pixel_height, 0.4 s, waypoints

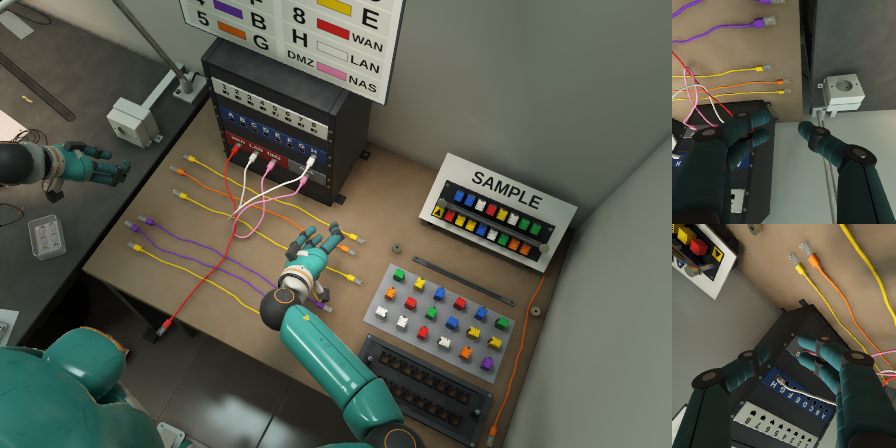R 9 1015 467, 30 47 83, -77 63 -7, 31, tips 0 -24 145, 12 24 147, -12 24 147. L -420 974 600, 38 78 50, -79 -1 61, 31, tips 0 24 145, 12 -23 146, -12 -23 146. Base. Camera 1171, 3 90 43, 100 -3 0

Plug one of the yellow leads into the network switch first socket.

R330234141494533550499t500500500i500500500m500500500 L112161196500500500499t500500500i500501500m500500500 B500500500
